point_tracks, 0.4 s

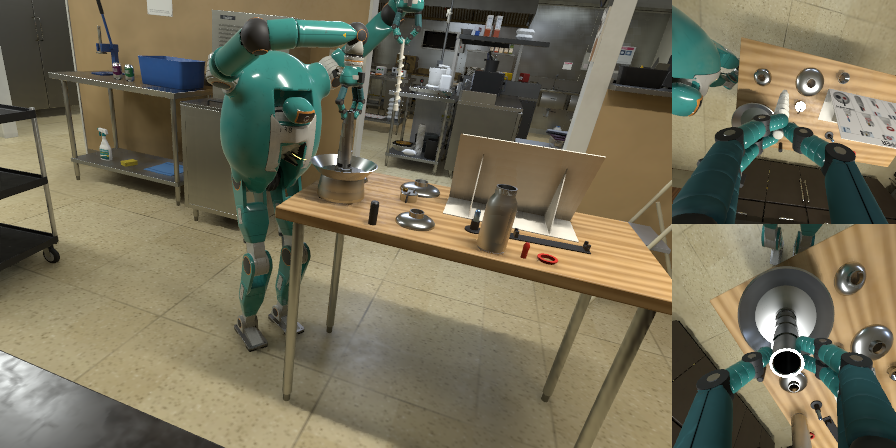R 39 -356 1362, -10 91 40, 66 -24 71, 25, tips 0 -20 146, 12 20 146, -12 24 146. L 236 -628 1440, -9 92 39, 98 16 -14, 0, tips 0 7 145, 12 -4 144, -12 -13 147. Base. Camera 1336, 10 -91 -40
0: (351.2, 74.0, 1.315)
1: (342.6, 113.5, 1.346)
2: (351.5, 112.7, 1.379)
3: (0.000, -0.020, 0.146)
4: (0.012, 0.020, 0.146)
5: (-0.012, 0.024, 0.146)
10: (409.6, -0.1, 1.394)
11: (406.9, 39.6, 1.439)
12: (401.0, 39.0, 1.442)
13: (0.000, 0.007, 0.145)
14: (0.012, -0.004, 0.144)
15: (-0.012, -0.013, 0.147)
base: (0.000, 0.000, 0.000)

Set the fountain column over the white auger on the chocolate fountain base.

0: (351.1, 75.1, 1.315)
1: (340.9, 114.6, 1.342)
2: (352.6, 113.6, 1.384)
3: (0.000, -0.031, 0.145)
4: (0.012, 0.031, 0.146)
5: (-0.012, 0.033, 0.146)
10: (409.6, -0.3, 1.393)
11: (406.9, 39.4, 1.439)
12: (401.0, 38.8, 1.441)
13: (0.000, 0.000, 0.142)
14: (0.012, -0.002, 0.144)
15: (-0.012, -0.001, 0.142)
